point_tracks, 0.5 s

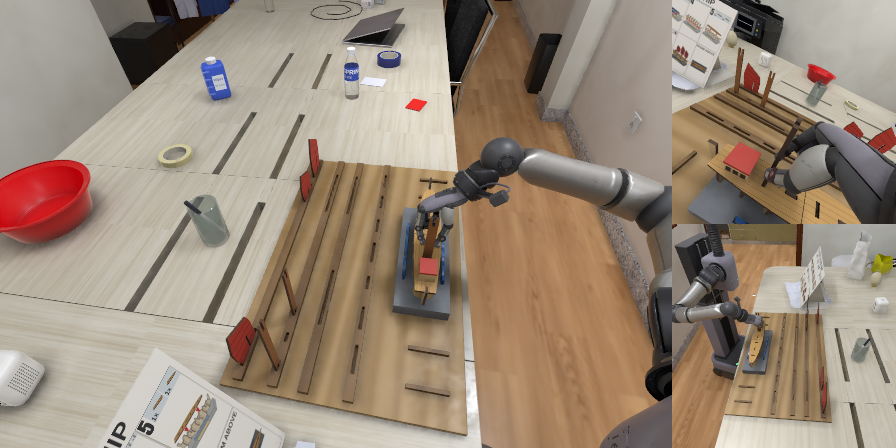R 187 34 713, -6 93 37, -96 -16 23, 6, tips 13 26 105, 13 51 105, 5 38 53, -8 37 47. Base. Camera 711, -5 -69 -73
0: (439.1, 181.3, 0.668)
1: (435.6, 241.0, 0.710)
2: (422.0, 238.7, 0.716)
3: (0.013, 0.026, 0.105)
4: (0.013, 0.051, 0.105)
5: (0.005, 0.038, 0.053)
6: (-0.008, 0.037, 0.047)
base: (0.000, 0.000, 0.000)

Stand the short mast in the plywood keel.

0: (437.8, 187.4, 0.679)
1: (432.8, 245.5, 0.721)
2: (422.7, 243.8, 0.726)
3: (0.015, 0.037, 0.102)
4: (0.015, 0.040, 0.102)
6: (-0.008, 0.036, 0.047)
